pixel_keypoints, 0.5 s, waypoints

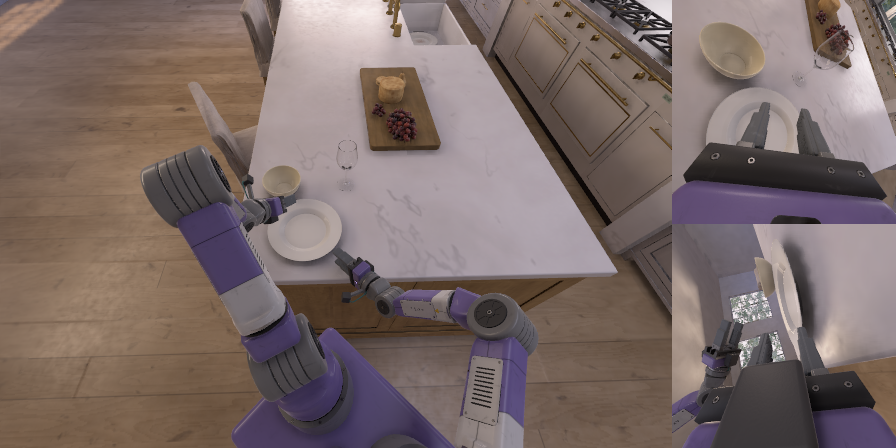R 10 106 926, -64 -49 59, 14 68 72, 38. L -159 -75 904, 38 -28 88, 91 -8 -41, 40. Camera 1816, 0 -56 -83

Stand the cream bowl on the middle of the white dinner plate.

R544595432513541411516573460 L428447586448441599432449579
